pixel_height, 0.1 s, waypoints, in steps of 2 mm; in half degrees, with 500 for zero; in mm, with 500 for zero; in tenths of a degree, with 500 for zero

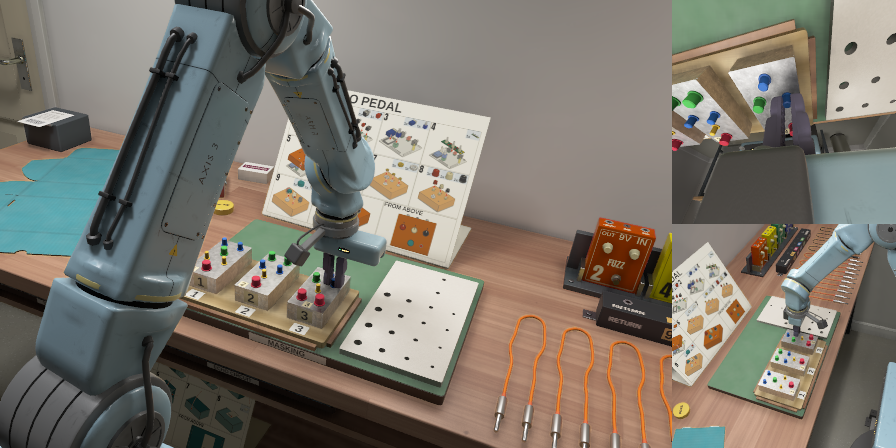R 26 501 752, 0 100 1, 92 0 -40, 7. Base. Camera 1441, 3 47 88, 100 -6 0

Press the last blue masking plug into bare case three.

R331283464500500500493 B500500500
